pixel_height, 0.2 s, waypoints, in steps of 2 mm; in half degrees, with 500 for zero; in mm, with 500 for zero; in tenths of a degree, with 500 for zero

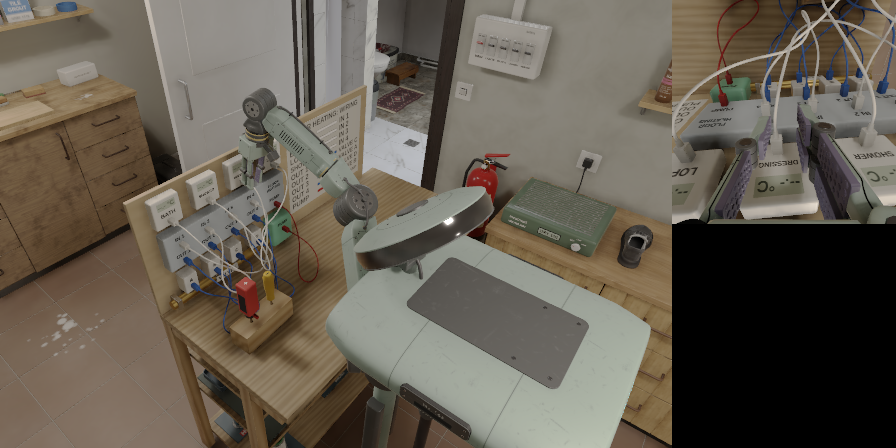R -235 745 1167, -18 98 9, -68 -6 -73, 27. Base. Camera 1919, 1 62 79, 100 -1 0

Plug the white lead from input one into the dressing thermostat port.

R264183590501517500540 B500500500
